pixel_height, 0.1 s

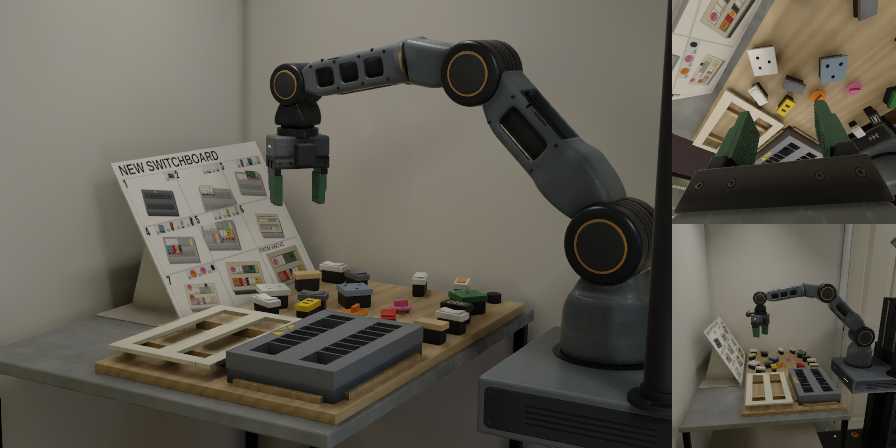R -61 295 1860, 0 100 -1, 94 0 35, 63. Base. Camera 504, 0 18 98, 100 -1 0

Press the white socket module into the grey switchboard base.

R278218168501506501500 B500500500
